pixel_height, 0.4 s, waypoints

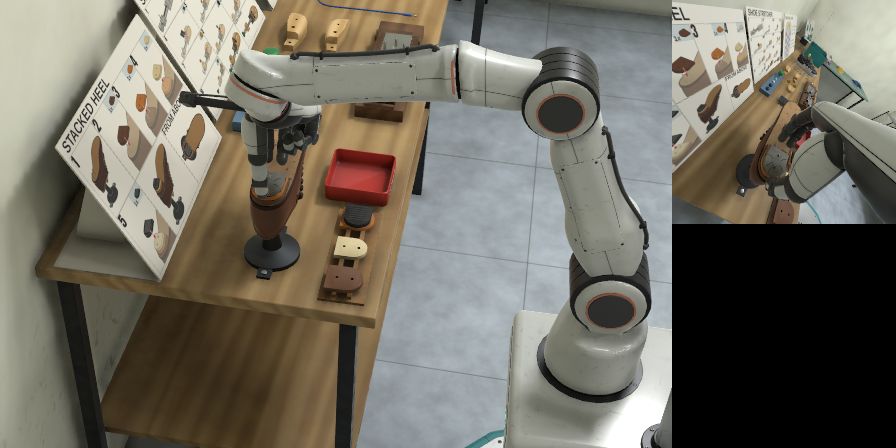R -83 1131 1450, -1 100 0, 18 1 98, 70, tips 21 21 177, 34 112 178, 9 112 178, -14 57 94, -30 55 84. Camera 1329, 2 65 76, 100 -2 0

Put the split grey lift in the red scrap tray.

R268177182500500500486t500506500i500490500m500491500r500500499l500500500
